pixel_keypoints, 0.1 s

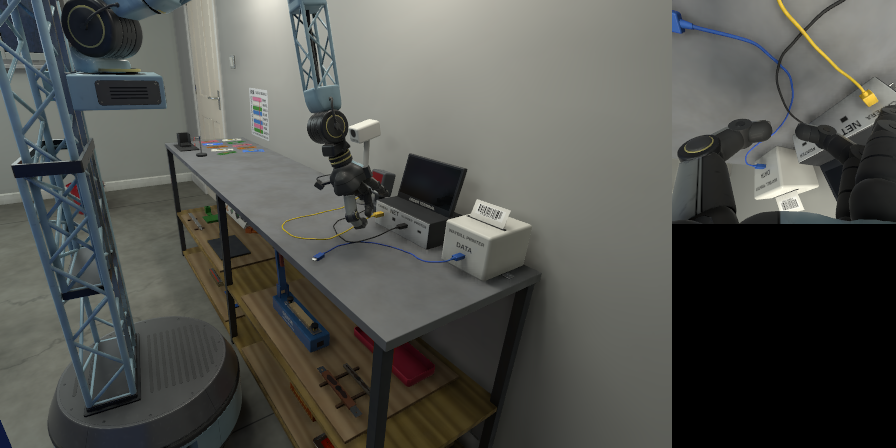R 86 -12 1064, 39 84 39, 33 -52 79, 28, tips 0 -27 158, 30 123 159, 0 24 160, -30 125 157. Camera 480, 2 -92 -38

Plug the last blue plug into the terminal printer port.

R508434507520498500527489490t500500500i500502498m500501500r500500500
